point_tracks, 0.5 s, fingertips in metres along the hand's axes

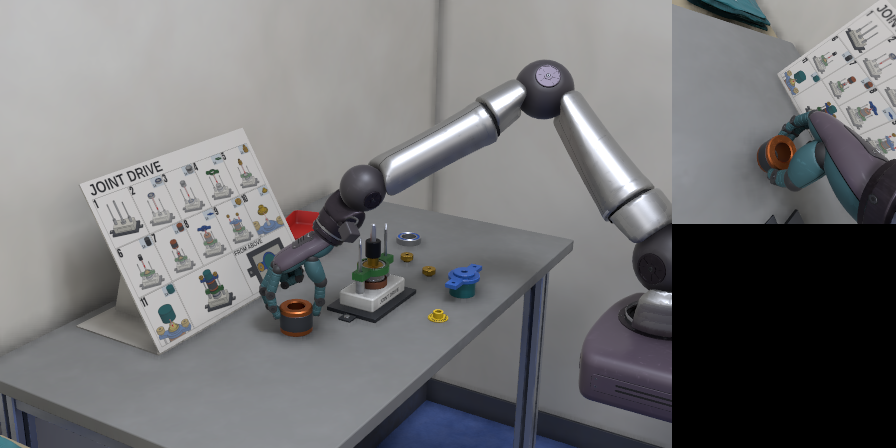R -68 143 1647, 1 94 35, -100 2 -4, 49, tips 16 14 125, 24 79 126, 6 78 125, -10 43 56, -22 42 51. Base. Camera 749, 0 -94 -35
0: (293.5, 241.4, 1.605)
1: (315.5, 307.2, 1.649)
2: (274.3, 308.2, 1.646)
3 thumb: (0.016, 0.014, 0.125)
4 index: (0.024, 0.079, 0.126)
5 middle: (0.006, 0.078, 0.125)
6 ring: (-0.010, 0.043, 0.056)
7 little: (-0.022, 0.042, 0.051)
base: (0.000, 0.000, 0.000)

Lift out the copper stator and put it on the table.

0: (294.1, 242.5, 1.606)
1: (317.3, 308.3, 1.649)
2: (273.4, 309.2, 1.647)
3 thumb: (0.016, 0.011, 0.125)
4 index: (0.024, 0.082, 0.126)
5 middle: (0.006, 0.082, 0.126)
6 ring: (-0.010, 0.043, 0.055)
